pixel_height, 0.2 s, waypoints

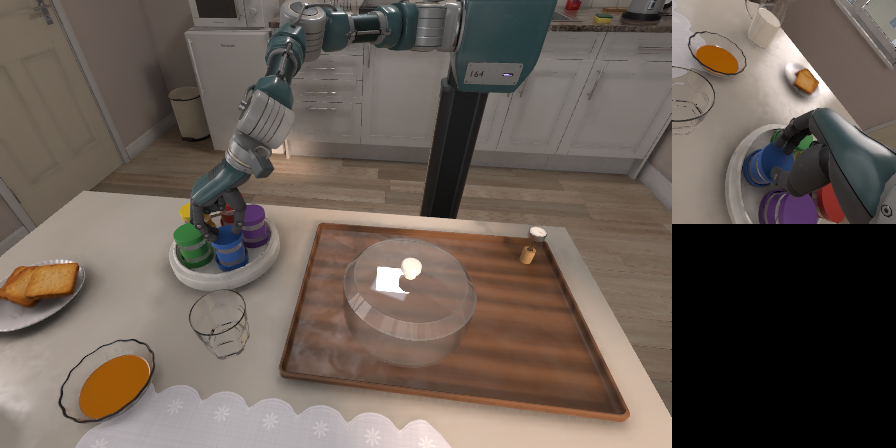R -214 416 493, -1 100 -1, -97 -1 -24, 24, tips 13 27 124, 23 68 125, 6 64 124, -10 40 64, -22 40 58. Base. Camera 529, -1 63 77, 100 2 0

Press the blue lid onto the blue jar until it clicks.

R224226113502500501496t502502501i501499500m500503501r500500500l500500501 B500499500
